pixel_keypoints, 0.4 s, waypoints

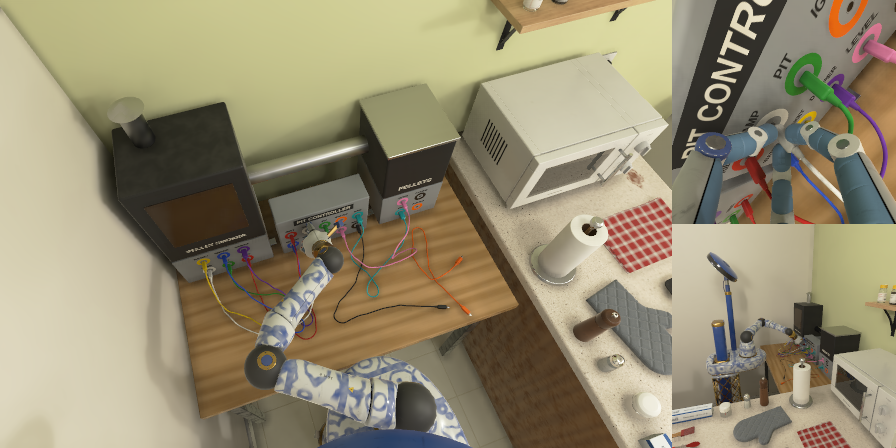R -82 39 1369, -26 -23 94, 25 92 30, 10, tips 0 -15 146, 11 4 146, -11 4 146. Base. Camera 1335, -1 -49 -87

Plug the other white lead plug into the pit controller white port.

R479532501473511502474520500t500500500i484496492m516497492 B500500500
